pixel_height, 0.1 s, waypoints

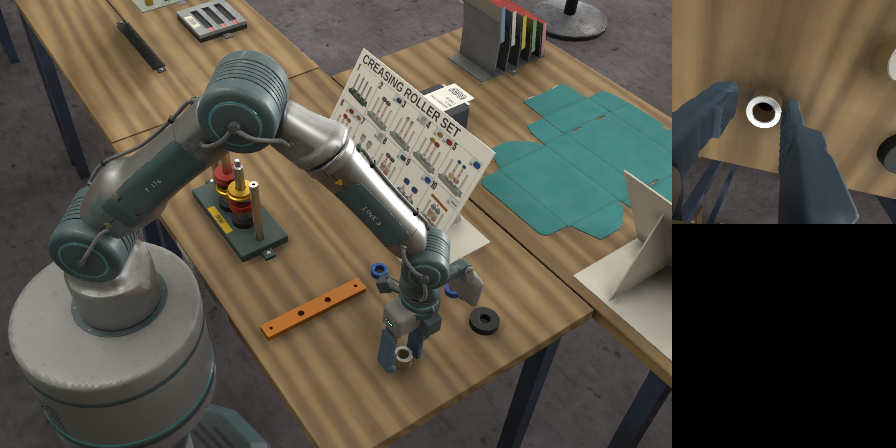R 135 1087 747, -2 100 0, 84 1 54, 46. Base. Camera 1111, 0 71 70, 100 0 0

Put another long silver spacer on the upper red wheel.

R411350020 B500501500
